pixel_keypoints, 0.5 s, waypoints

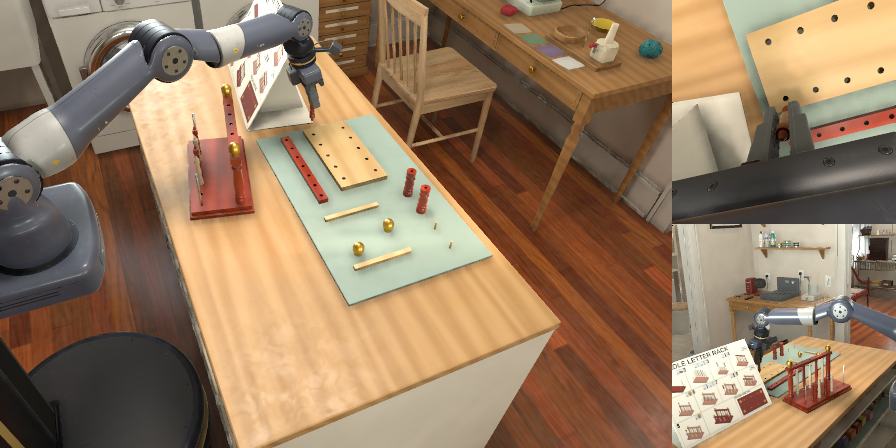R -57 -320 1387, 18 63 76, 40 66 -64, 12. Base. Camera 891, 4 -70 -71

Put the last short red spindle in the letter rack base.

R446247415457308419459315424 B500501500
